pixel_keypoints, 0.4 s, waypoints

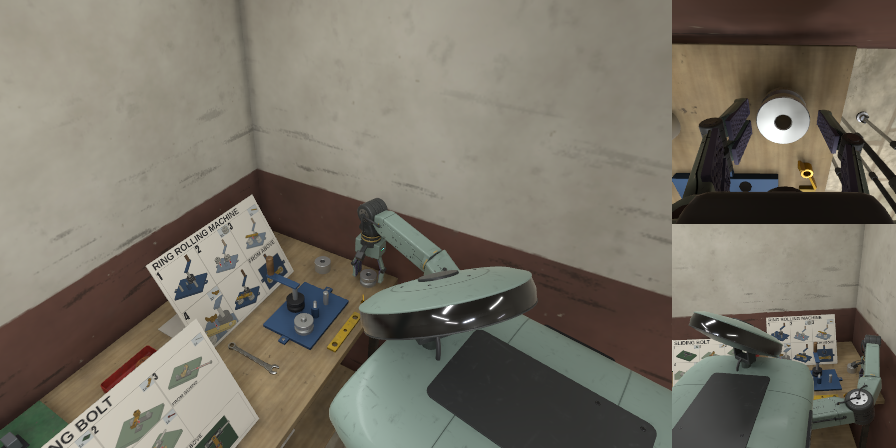R 109 165 1443, 0 82 57, 86 29 -42, 74. Base. Camera 1843, 0 -82 -57

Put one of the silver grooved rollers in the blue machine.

R533536507519571506544585506 B500500500
